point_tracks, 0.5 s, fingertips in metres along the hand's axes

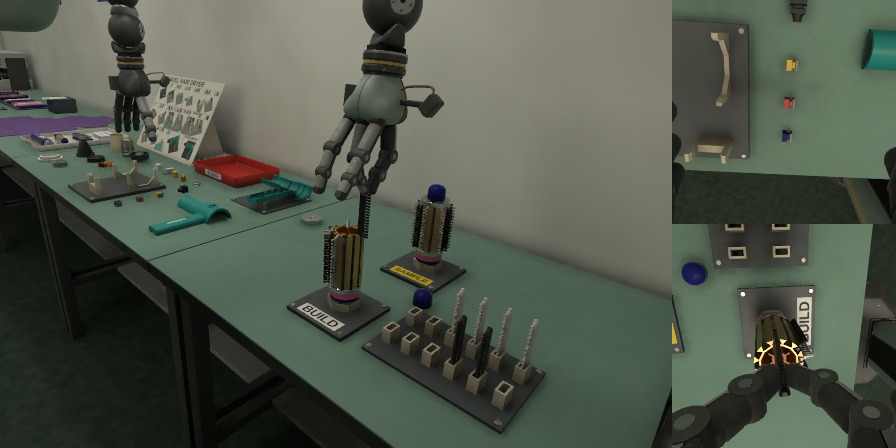R 46 -59 629, -11 95 29, -64 15 -75, 0, tips 0 -10 145, 23 88 141, 0 7 147, -23 78 145. L -498 -237 1111, -4 93 37, 71 29 -64, 126, tips 0 76 145, 23 -74 147, 0 -74 147, -23 -74 147. Base. Camera 404, 4 -93 -38
0: (379.1, 95.0, 0.595)
1: (371.4, 181.1, 0.637)
2: (363.2, 182.3, 0.622)
3 thumb: (0.000, -0.010, 0.145)
4 index: (0.023, 0.088, 0.141)
5 middle: (0.000, 0.007, 0.147)
6 ring: (-0.023, 0.078, 0.145)
10: (131.9, 79.6, 1.066)
11: (150.8, 134.1, 1.064)
12: (126.4, 125.0, 1.158)
13 thumb: (0.000, 0.076, 0.145)
14 index: (0.023, -0.074, 0.147)
15 middle: (0.000, -0.074, 0.147)
16 ring: (-0.023, -0.074, 0.147)
base: (0.000, 0.000, 0.000)

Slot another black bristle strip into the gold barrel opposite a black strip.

0: (376.0, 134.8, 0.614)
1: (369.1, 215.9, 0.656)
2: (361.0, 217.8, 0.641)
3 thumb: (0.000, -0.003, 0.142)
4 index: (0.023, 0.090, 0.140)
5 middle: (0.000, -0.004, 0.142)
6 ring: (-0.023, 0.078, 0.144)
10: (131.6, 79.5, 1.065)
11: (150.6, 134.0, 1.063)
12: (126.2, 124.9, 1.157)
